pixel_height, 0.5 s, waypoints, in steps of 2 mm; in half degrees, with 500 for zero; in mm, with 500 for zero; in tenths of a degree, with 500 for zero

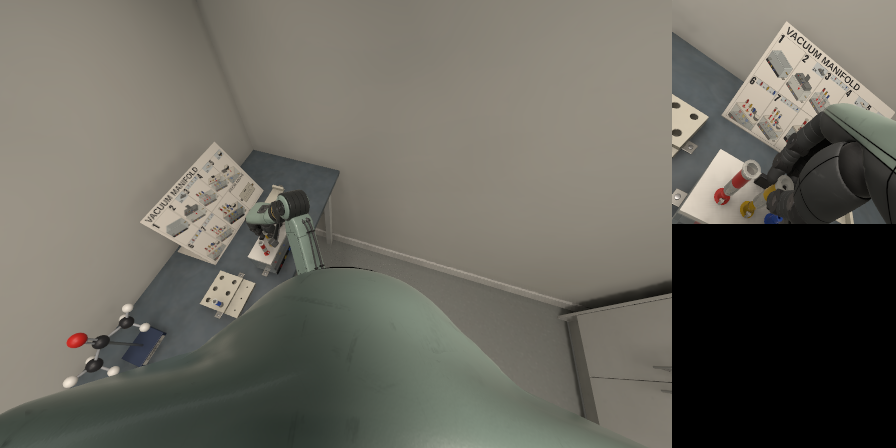R -245 691 383, -6 100 4, -92 -7 40, 4, tips 20 43 148, 31 66 149, 8 65 150, -14 52 67. Base. Camera 1749, 0 85 52, 100 0 0

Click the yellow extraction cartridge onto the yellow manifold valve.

R267234520500500500496t502522492i498490496m499488494r500500500 B500500500
